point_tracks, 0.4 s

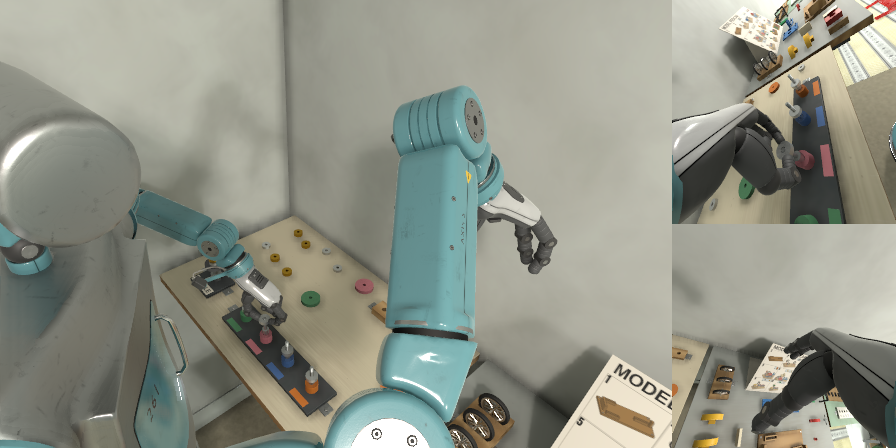R 189 51 580, -3 81 59, 98 -10 19, 96, tips 15 -12 123, 21 106 124, 4 106 125. L -160 221 1055, -4 81 59, -94 -22 24, 11, tips 17 -29 106, 18 -64 108, 6 -45 63. Base. Camera 1670, 3 -81 -59
0: (511.6, 180.3, 0.510)
1: (443.7, 269.2, 0.569)
2: (528.7, 258.2, 0.591)
3: (0.015, -0.012, 0.123)
4: (0.021, 0.106, 0.124)
5: (0.004, 0.106, 0.125)
10: (261.2, 282.0, 0.984)
11: (258.1, 318.9, 1.058)
12: (270.3, 322.6, 1.051)
13: (0.017, -0.029, 0.106)
14: (0.018, -0.064, 0.108)
15: (0.006, -0.045, 0.063)
base: (0.000, 0.000, 0.000)

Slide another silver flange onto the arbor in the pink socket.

10: (261.5, 285.6, 0.989)
11: (260.5, 322.7, 1.063)
12: (268.5, 325.2, 1.058)
13: (0.017, -0.033, 0.104)
14: (0.019, -0.058, 0.105)
